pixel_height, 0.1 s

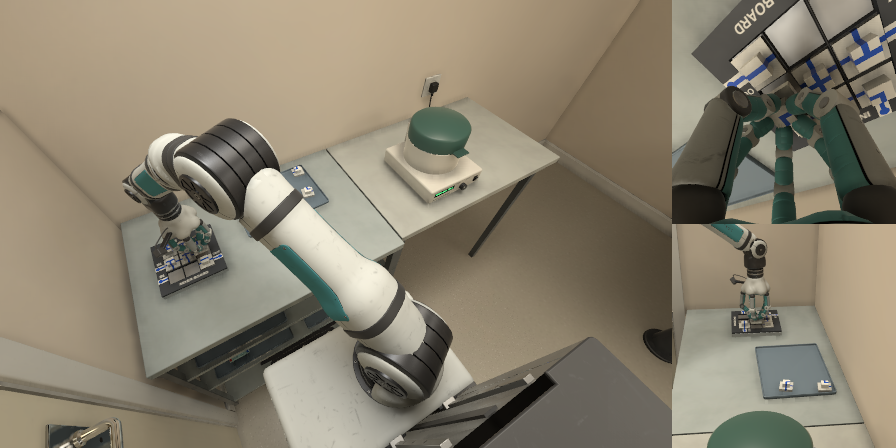R -406 724 472, 5 100 4, -50 -1 87, 18, tips 0 -18 147, 16 -6 146, 9 14 146, -10 14 146, -17 -6 146. Base. Camera 790, 0 80 60, 100 0 0

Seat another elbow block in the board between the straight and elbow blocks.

R197244052497500500485t500516491i479506487m492481488r508482489l519505489 B500500500
